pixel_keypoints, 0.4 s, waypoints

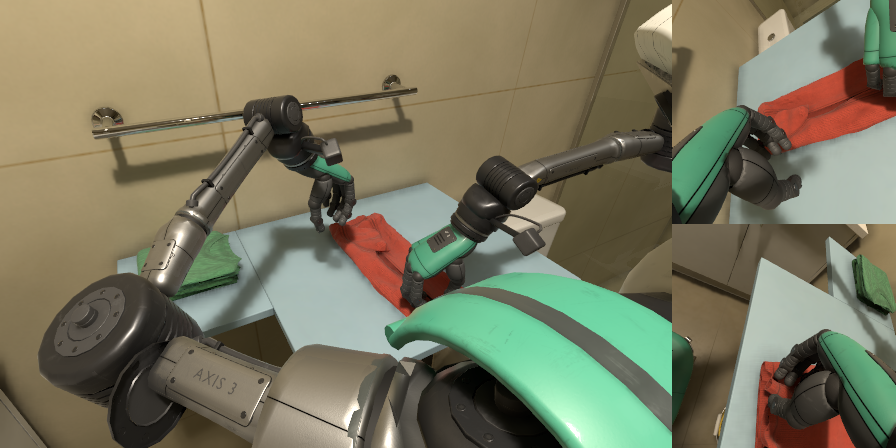R 160 130 610, 14 83 55, -98 18 -2, 18, tips 15 30 124, 21 63 125, 4 63 125, -13 58 122, -28 60 109. L -10 -4 665, -5 87 49, -73 30 -61, 33, tips 15 -25 124, 21 -72 125, 4 -73 125, -13 -73 122, -28 -75 109. Base. Camera 467, 0 -84 -54

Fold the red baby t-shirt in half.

R600500473613590474585595477t500498500i500503500m500503500r500509500l500509500 L496403475485508480503493479t500493499i500505500m500503500r500502500l500502500 B500500500
